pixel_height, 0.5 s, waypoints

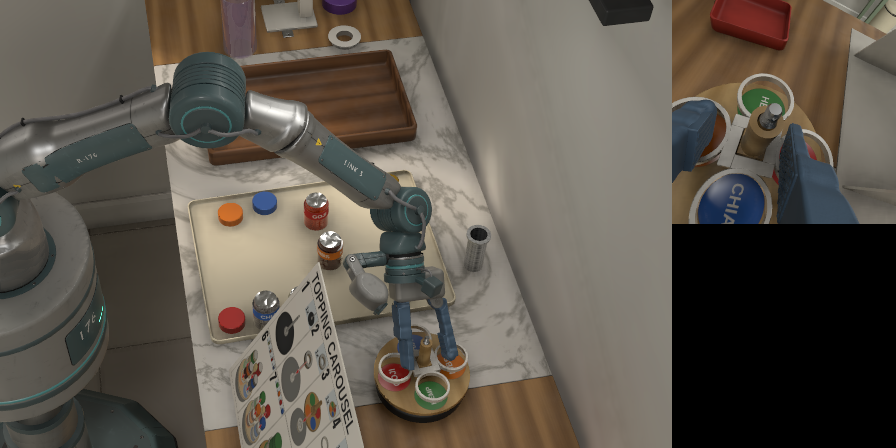R 161 1508 994, 9 72 -68, -96 -10 -24, 56. Base. Camera 1589, 2 76 65, 100 -3 0

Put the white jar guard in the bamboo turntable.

R411352104500500500499 B500500500
